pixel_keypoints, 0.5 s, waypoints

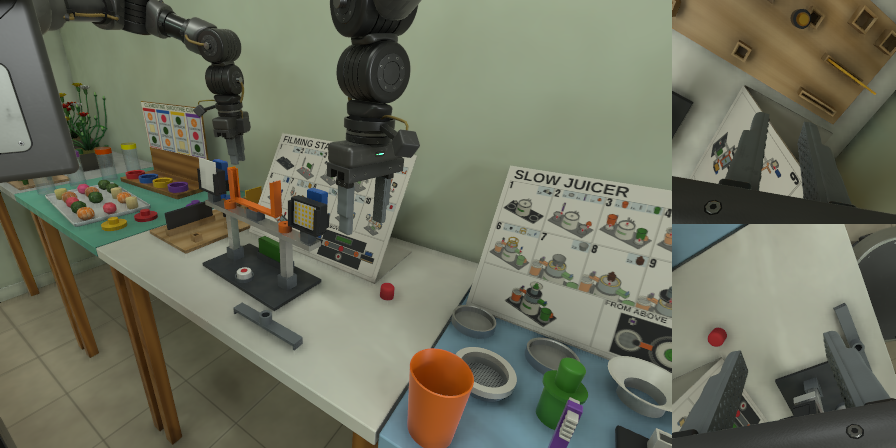R 42 -7 533, -3 91 41, -76 25 -60, 61. L -281 -188 987, 2 88 48, 29 -47 84, 25. Base. Camera 448, 2 -91 -41

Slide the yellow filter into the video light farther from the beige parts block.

R531375500544483500507502500 L401356564410409567412417572 B500500500
